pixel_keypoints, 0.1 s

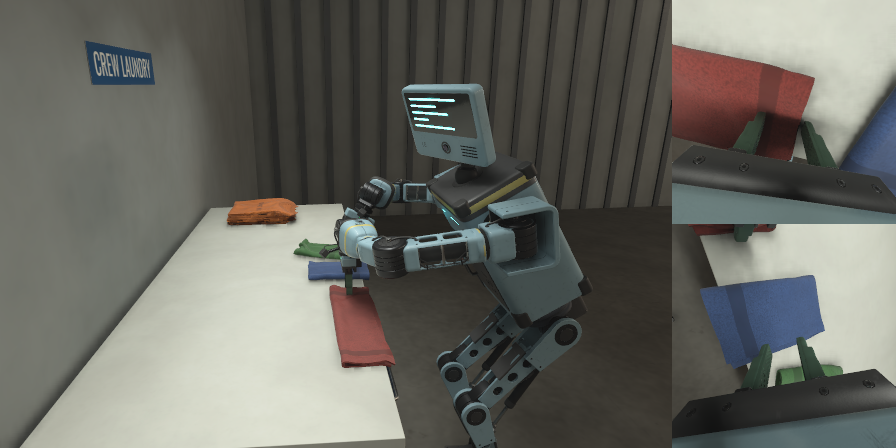R 43 71 1728, -44 89 13, -89 -41 -18, 36. L 43 220 1559, 2 98 21, -5 -20 98, 51. Base. Camera 1489, -2 -96 -29

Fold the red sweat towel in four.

L511546501 B500500500
